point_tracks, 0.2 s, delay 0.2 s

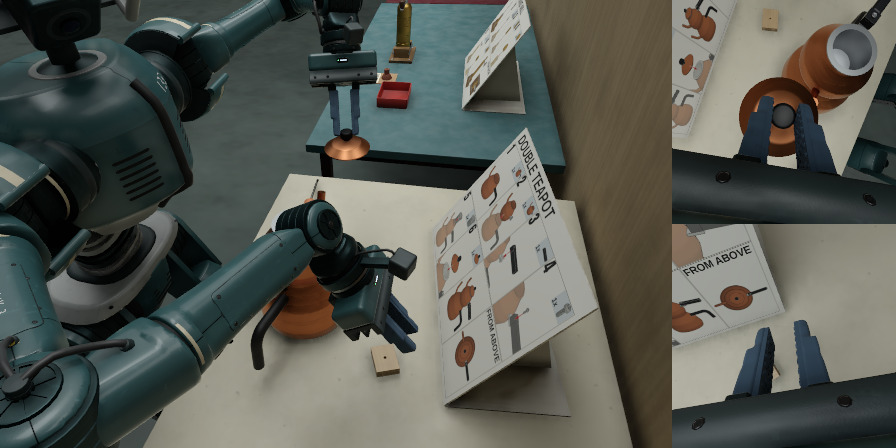R 94 149 609, 60 68 42, -22 65 -73, 19. L 17 -163 773, 6 99 14, -100 5 4, 20. Base. Camera 706, -5 -75 -66
0: (353.1, 277.7, 0.559)
1: (407.0, 322.3, 0.624)
2: (403.7, 346.5, 0.595)
10: (341.2, 53.9, 0.757)
11: (333.3, 128.0, 0.774)
12: (356.8, 126.6, 0.772)
base: (0.000, 0.000, 0.000)

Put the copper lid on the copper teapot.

0: (352.9, 277.7, 0.559)
1: (406.9, 322.3, 0.624)
2: (403.6, 346.5, 0.595)
10: (325.7, 84.4, 0.721)
11: (315.4, 160.1, 0.741)
12: (327.4, 160.9, 0.737)
